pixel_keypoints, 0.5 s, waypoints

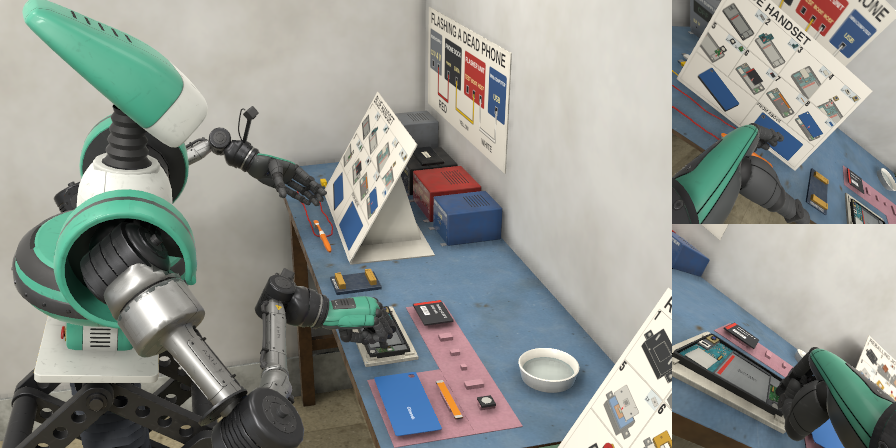R 81 213 1483, 49 76 43, 86 -51 -9, 0, tips 21 44 80, 17 49 125, 6 44 75, -10 40 66, -22 39 60. L -75 -68 1838, 54 67 -50, -70 3 -71, 96, tips 15 12 123, 21 -106 124, 4 -106 125, -13 -107 122, -28 -104 102. Base. Camera 842, -4 -91 -42

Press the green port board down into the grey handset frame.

R512606504539682503549674503t500500500i500497499m500500500r500500500l500500500 L438402500t500500500m500500500 B500500500
